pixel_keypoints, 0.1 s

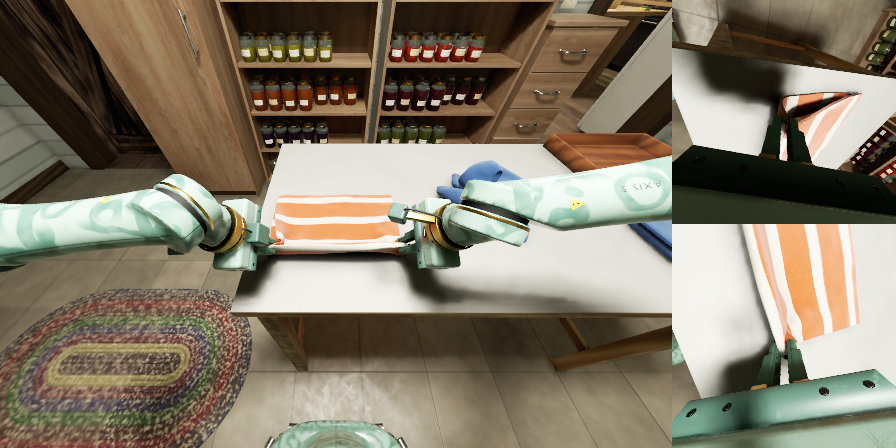R 143 43 462, -21 27 94, 0 -96 28, 11. L -138 45 459, 22 27 94, 0 -96 28, 10. Base. Head 0 49. Camera 428, 0 -66 -75

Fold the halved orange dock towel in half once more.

R610531474571561476569543475 L389533475431545476429562476 B500500500
